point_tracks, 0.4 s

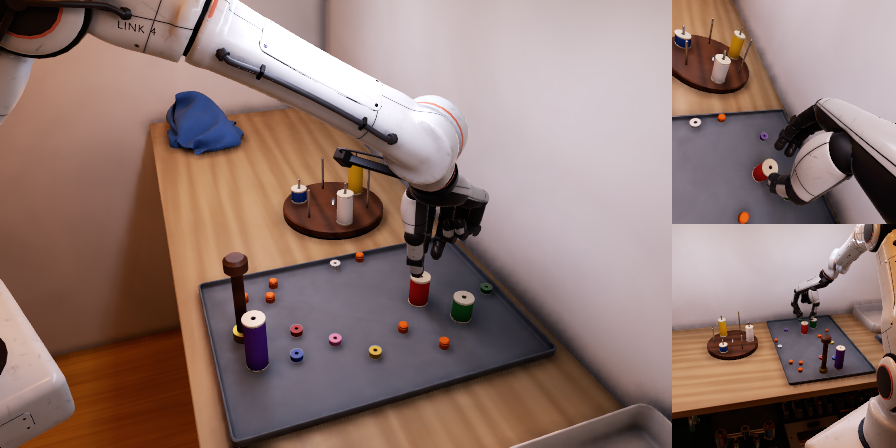R 143 51 866, -1 85 53, 47 -47 75, 39, tips 21 36 177, 34 96 178, 9 97 178, -14 57 94, -31 55 85. Base. Camera 603, 1 -85 -53
0: (431.0, 189.7, 0.802)
1: (416.6, 263.9, 0.844)
2: (428.9, 245.5, 0.888)
3: (0.021, 0.036, 0.177)
4: (0.034, 0.096, 0.178)
5: (0.009, 0.097, 0.178)
6: (-0.014, 0.057, 0.094)
7: (-0.031, 0.055, 0.085)
base: (0.000, 0.000, 0.000)

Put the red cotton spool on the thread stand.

0: (430.9, 194.9, 0.807)
1: (416.8, 268.7, 0.848)
2: (429.1, 250.3, 0.892)
4: (0.034, 0.097, 0.178)
6: (-0.014, 0.057, 0.093)
7: (-0.030, 0.055, 0.085)
